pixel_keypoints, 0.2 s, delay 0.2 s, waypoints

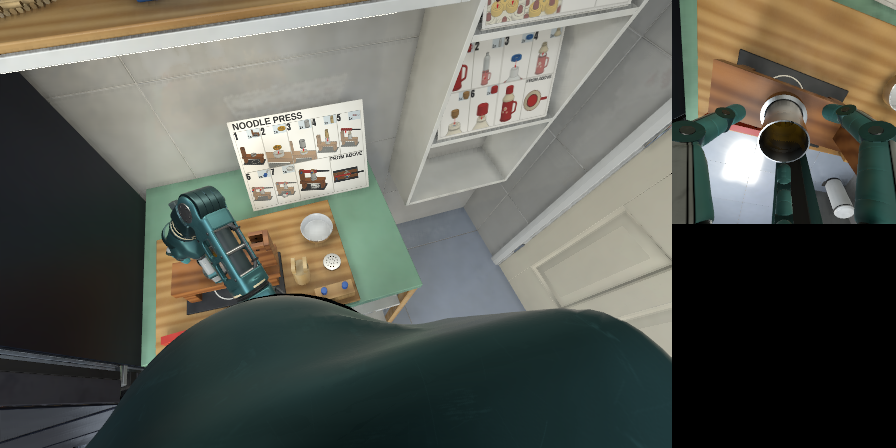R -312 85 744, 0 49 87, 100 -3 2, 100, tips 0 -58 153, 50 29 153, -51 29 153. Base. Camera 890, 0 -50 -87

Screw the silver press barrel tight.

R353517500355551501392548500t500510500i484491500m516490500
